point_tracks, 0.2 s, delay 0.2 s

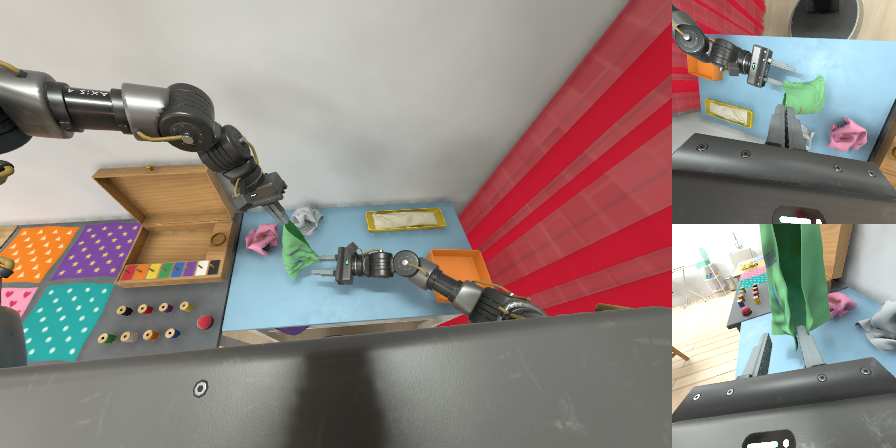R -63 137 735, -96 5 26, 10 -83 54, 36. L -137 -14 577, 39 63 67, -92 20 34, 2. Base. Head -5 57. Camera 838, 0 -54 -84
0: (351.9, 264.5, 0.704)
1: (314.6, 272.9, 0.720)
2: (317.1, 256.8, 0.750)
10: (252.3, 182.6, 0.497)
11: (278.4, 218.6, 0.581)
12: (285.5, 216.8, 0.574)
base: (0.000, 0.000, 0.000)
head: (-0.086, 0.995)

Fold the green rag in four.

0: (351.9, 262.4, 0.710)
1: (315.8, 265.5, 0.736)
2: (316.7, 259.8, 0.747)
10: (252.3, 182.6, 0.497)
11: (278.7, 218.5, 0.581)
12: (285.3, 216.8, 0.574)
head: (-0.083, 0.996)
